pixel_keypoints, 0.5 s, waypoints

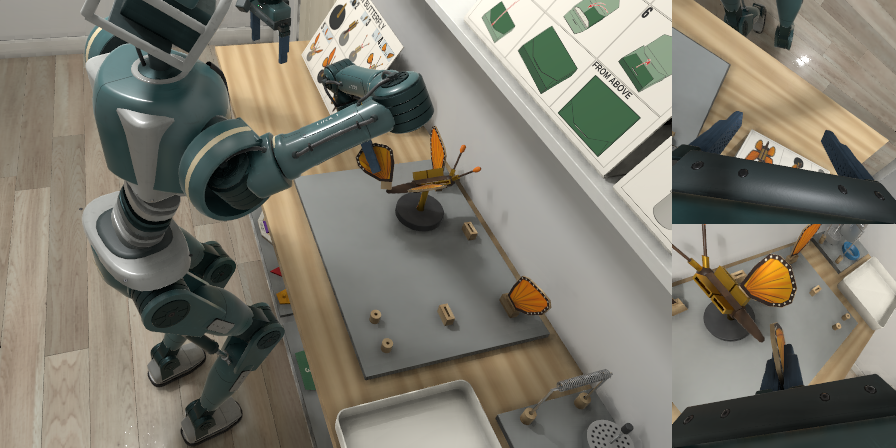R 87 -128 1248, 37 90 24, -16 32 -93, 3. L -163 -434 1373, -10 67 73, -61 -62 49, 110. Base. Camera 1003, 10 -68 -73

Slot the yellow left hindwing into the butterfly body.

R540305552564373545566373550 L433163500419216500448253500 B500500500
